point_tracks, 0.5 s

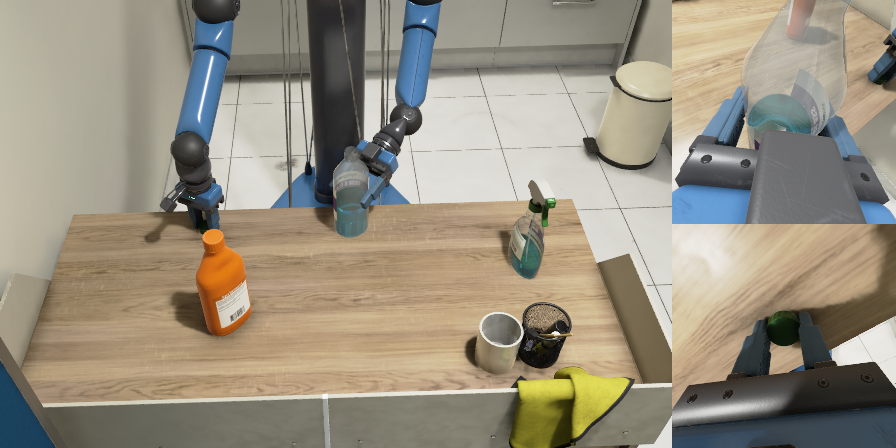R -301 2 1624, 2 70 71, -90 -30 32, 34. L 31 -68 1558, -58 78 -24, -78 -44 46, 78. Camera 1169, -2 -70 -71
0: (196.9, 185.4, 1.539)
1: (215.1, 227.2, 1.616)
2: (195.4, 220.2, 1.633)
10: (379.6, 151.9, 1.587)
11: (332.0, 183.3, 1.580)
12: (366.5, 201.8, 1.535)

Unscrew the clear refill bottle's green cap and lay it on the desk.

0: (196.7, 185.4, 1.538)
1: (208.7, 225.0, 1.621)
2: (201.3, 222.4, 1.627)
10: (379.7, 151.3, 1.587)
11: (333.0, 183.3, 1.579)
12: (365.6, 200.7, 1.537)
